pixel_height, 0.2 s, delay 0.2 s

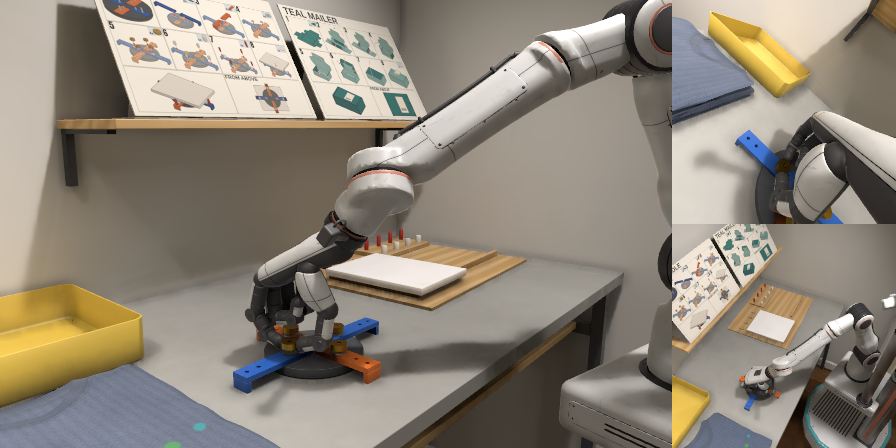R -68 331 778, 0 100 -1, -87 0 49, 11, tips 24 43 154, 25 87 156, 9 63 98, -14 59 88, -30 57 79. Base. Camera 358, 0 18 98, 100 0 0

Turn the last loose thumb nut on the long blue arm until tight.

R290349027500500500497t486503500i515497500m500500500r500500499l500500500 B500500500
